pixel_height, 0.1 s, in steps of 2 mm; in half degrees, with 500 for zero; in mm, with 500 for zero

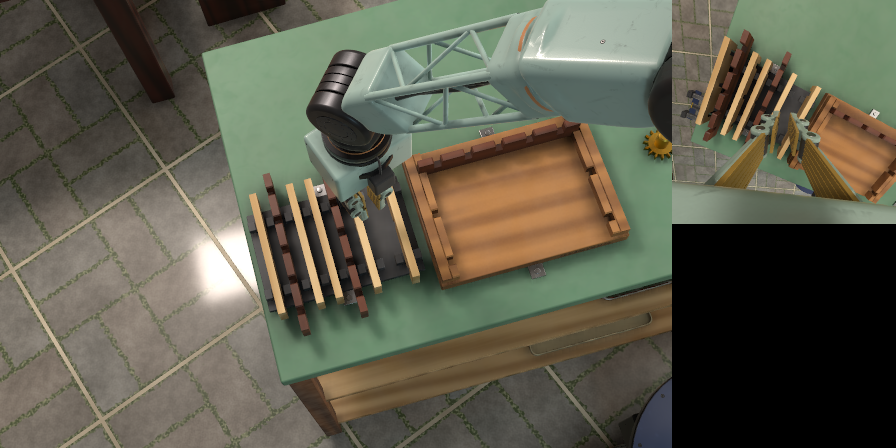R -44 1261 491, 1 100 1, 83 -2 56, 19. Camera 2228, -7 94 34, 100 7 0

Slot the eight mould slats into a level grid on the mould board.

R345216475499524502500
